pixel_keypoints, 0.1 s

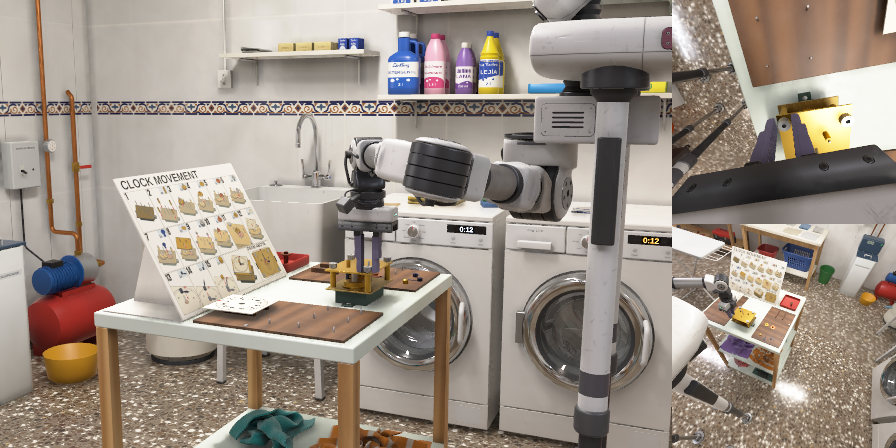R 64 84 1527, 1 99 16, -93 -5 35, 21. Base. Camera 403, 0 -99 -16

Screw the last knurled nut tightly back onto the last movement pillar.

R532471500541560507521561493 B500500500
